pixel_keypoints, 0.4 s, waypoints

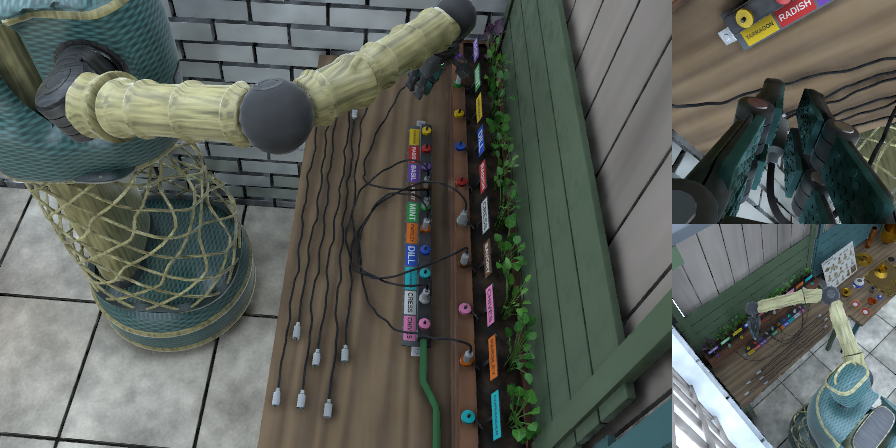R 192 -320 1449, -18 38 91, -78 51 -36, 13. Base. Camera 1246, 0 -57 -82

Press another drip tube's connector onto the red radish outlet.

R608296521599328521590331527 B500500500
